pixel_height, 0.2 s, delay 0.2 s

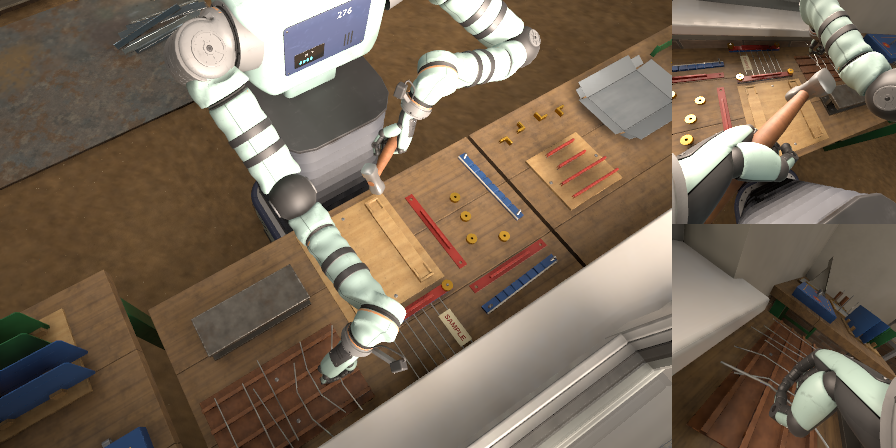R 4 941 109, 7 99 -15, -91 1 -41, 0, tips 15 33 90, 16 43 92, 5 38 53. L 77 810 573, -83 55 9, -34 -64 69, 0, tips 30 -55 85, 17 -35 55, 5 -34 54. Base. Camera 1001, 0 90 43, 100 0 0

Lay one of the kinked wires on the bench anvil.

R306366094499475500500t503518488i504483487m500500500 L371144191499500500500t499498499i502495492m500500499 B500500500
